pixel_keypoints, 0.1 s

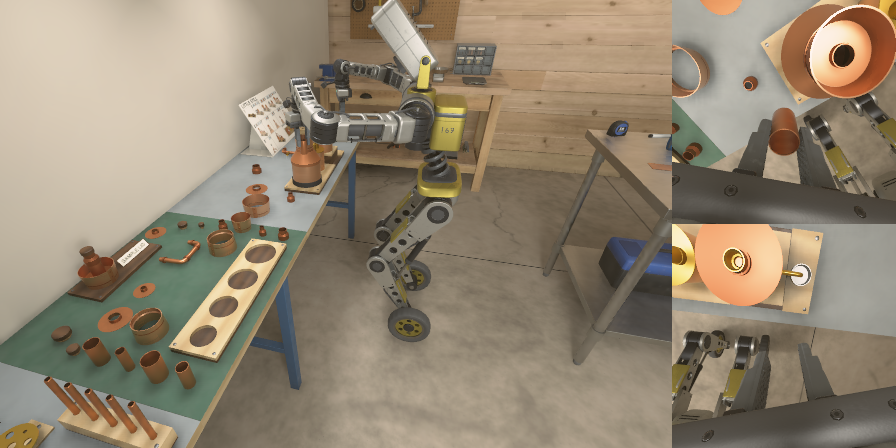R 30 -534 1631, 2 82 57, -10 -57 82, 31. L -128 -319 1317, 2 82 57, 86 -30 41, 28. Base. Camera 720, -2 -82 -57

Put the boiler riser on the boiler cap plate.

R505296500 L463311501469357499462360503 B500500500
